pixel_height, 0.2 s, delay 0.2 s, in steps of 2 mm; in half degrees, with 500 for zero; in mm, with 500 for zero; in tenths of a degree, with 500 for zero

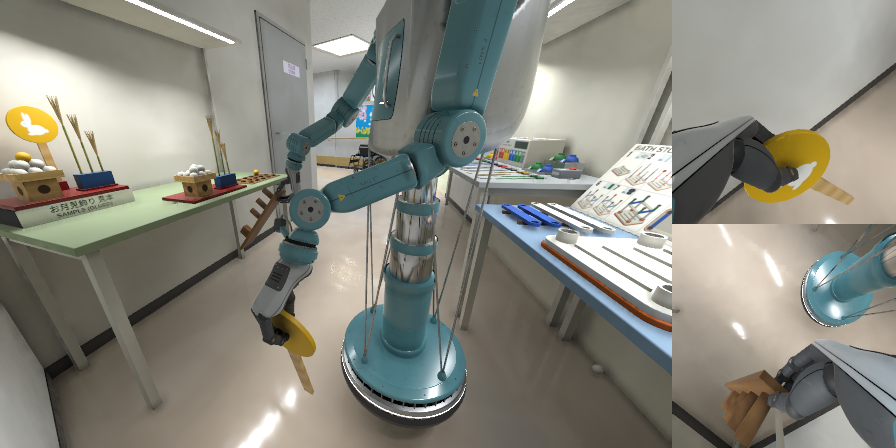R -230 248 949, -80 56 22, 52 83 -20, 7, tips 16 34 124, 23 55 125, 4 57 126. L -100 337 343, 8 98 17, 54 -19 82, 3, tips 15 -37 124, 20 -56 126, 4 -56 125. Base. Camera 1036, -1 37 93, 100 1 0

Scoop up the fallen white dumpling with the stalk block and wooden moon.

R279195393500500500493t503532484i497479490m501490495 L283327350500500500497t503479491i500515493m500506498 B500500500
